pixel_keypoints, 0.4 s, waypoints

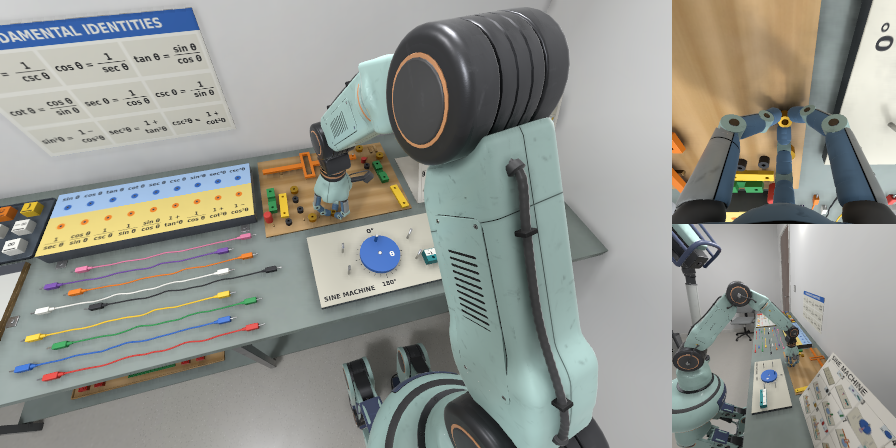R -7 -36 755, 0 55 84, -29 80 -52, 11, tips 0 -12 146, 12 7 146, -12 7 146. Base. Camera 635, 0 -55 -84

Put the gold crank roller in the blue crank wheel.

R496432488497472486496480494t500506497i492495495m507496497 B500500500
